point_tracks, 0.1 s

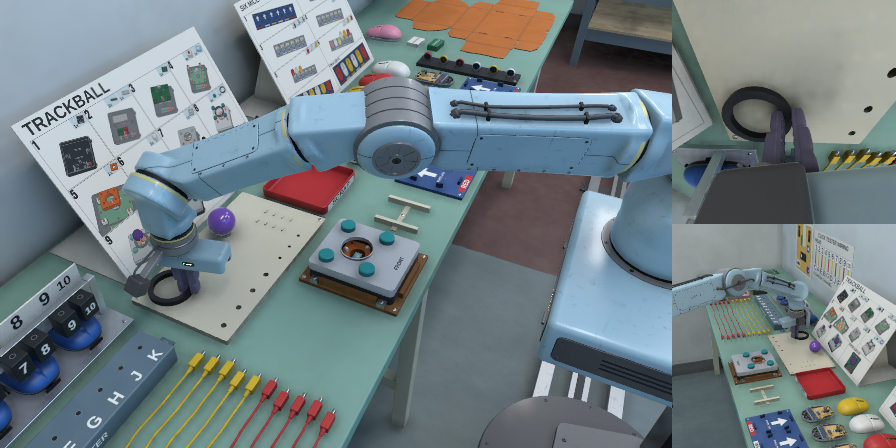R -237 95 895, 0 76 65, 98 12 -15, 8. Camera 680, 0 -76 -65
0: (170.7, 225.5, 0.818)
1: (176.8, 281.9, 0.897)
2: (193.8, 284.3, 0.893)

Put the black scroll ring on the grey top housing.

0: (170.7, 225.6, 0.818)
1: (177.7, 282.0, 0.897)
2: (192.9, 284.2, 0.894)
